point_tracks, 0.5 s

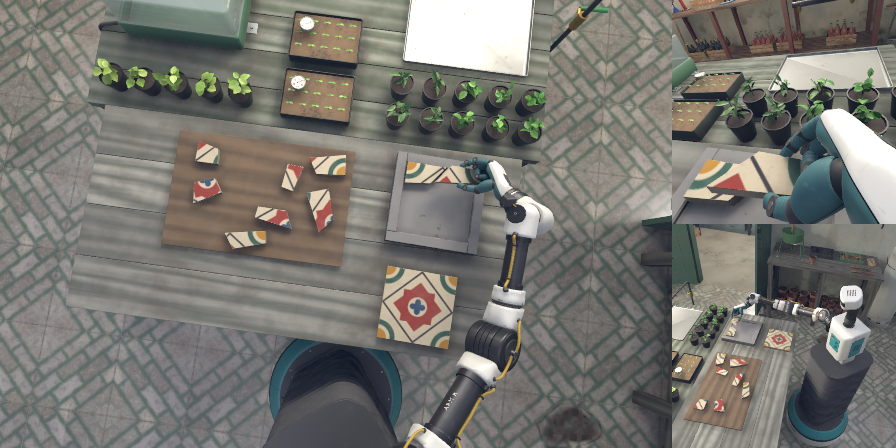R 345 -133 1151, -72 -8 69, 20 -98 9, 25, tips 14 19 124, 15 73 125, 6 46 62, -10 43 56, -22 42 51. Base. Camera 2042, 0 -10 -99
0: (506.5, 174.1, 1.068)
1: (460.9, 182.1, 1.149)
2: (463.7, 166.0, 1.153)
3: (0.014, 0.019, 0.124)
4: (0.015, 0.073, 0.125)
5: (0.006, 0.046, 0.062)
6: (-0.010, 0.043, 0.056)
7: (-0.022, 0.042, 0.051)
base: (0.000, 0.000, 0.000)

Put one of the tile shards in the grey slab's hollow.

0: (502.3, 174.6, 1.076)
1: (460.0, 179.9, 1.166)
2: (462.1, 169.5, 1.168)
3: (0.016, 0.037, 0.120)
4: (0.017, 0.055, 0.121)
6: (-0.010, 0.043, 0.055)
